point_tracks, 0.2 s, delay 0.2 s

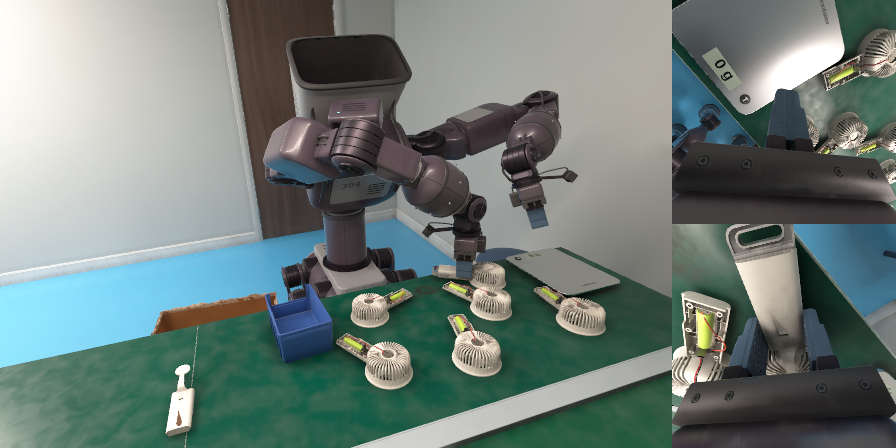R 341 118 993, 7 93 37, 34 -37 86, 38. L 528 -3 969, 31 95 4, -38 16 -91, 0. Camera 522, -7 -93 -36
0: (465.8, 225.9, 0.949)
1: (462.7, 272.8, 0.968)
2: (463.7, 262.5, 1.018)
10: (524.6, 177.7, 0.965)
11: (538.5, 222.4, 0.960)
12: (537.5, 221.2, 0.978)

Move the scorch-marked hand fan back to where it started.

0: (466.0, 221.1, 0.944)
1: (463.2, 264.9, 0.980)
2: (463.6, 261.4, 0.997)
10: (524.6, 177.8, 0.964)
11: (538.5, 222.5, 0.960)
12: (537.5, 221.3, 0.978)
